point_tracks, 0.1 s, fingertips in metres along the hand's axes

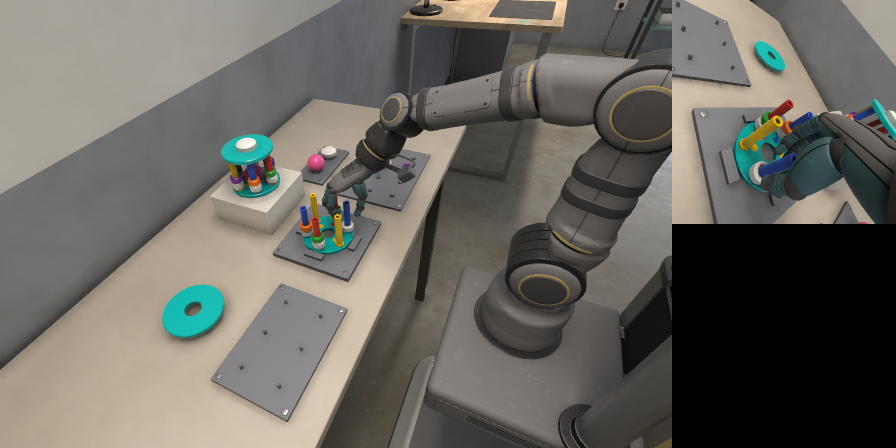R 22 -22 712, 7 73 68, -99 12 -2, 26, tips 13 20 105, 18 58 105, 3 59 106. Base. Camera 545, -7 -73 -68
0: (342.7, 160.3, 0.629)
1: (357.8, 210.3, 0.712)
2: (334.6, 213.0, 0.711)
3 thumb: (0.013, 0.020, 0.105)
4 index: (0.018, 0.058, 0.105)
5 middle: (0.003, 0.059, 0.106)
base: (0.000, 0.000, 0.000)

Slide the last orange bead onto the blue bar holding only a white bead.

0: (342.8, 134.2, 0.602)
1: (360.2, 189.7, 0.683)
2: (332.7, 191.6, 0.685)
3 thumb: (0.013, 0.015, 0.105)
4 index: (0.018, 0.063, 0.105)
5 middle: (0.003, 0.064, 0.106)
